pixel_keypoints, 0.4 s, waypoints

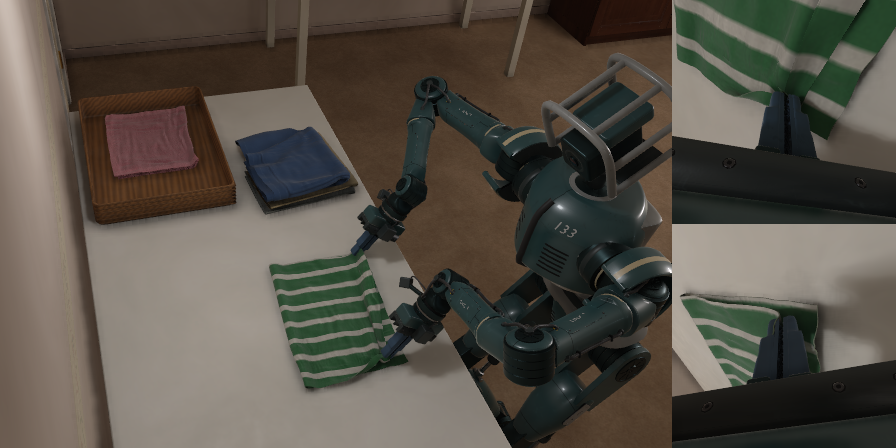R 54 67 1875, -61 70 36, 72 30 63, 2. L 116 279 1642, -60 71 36, 72 28 63, 3. Base. Camera 2097, 7 -74 -66

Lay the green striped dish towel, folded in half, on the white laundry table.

R551487500516535498525541502 L587634500558690503548686498 B500500500
